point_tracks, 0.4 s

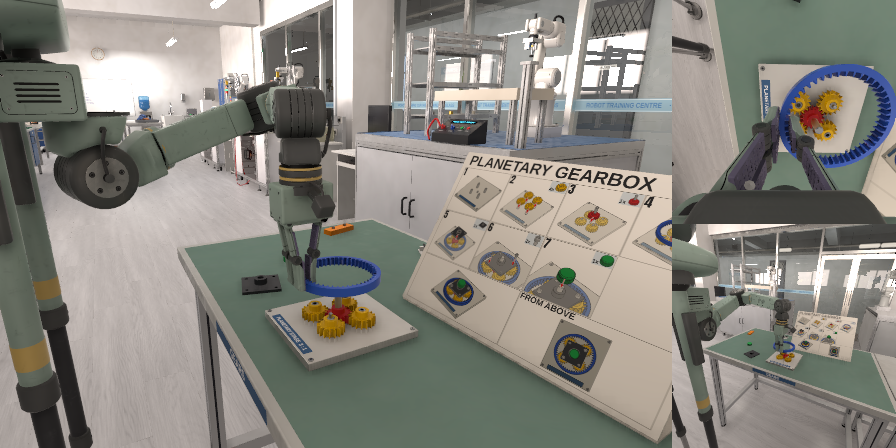R -51 80 670, 0 96 28, 87 -14 47, 11. Base. Camera 354, 0 -96 -27
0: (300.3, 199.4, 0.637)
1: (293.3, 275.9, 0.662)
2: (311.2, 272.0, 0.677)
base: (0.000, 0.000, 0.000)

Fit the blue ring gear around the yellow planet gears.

0: (298.5, 227.8, 0.627)
1: (292.9, 304.2, 0.653)
2: (308.4, 300.5, 0.665)
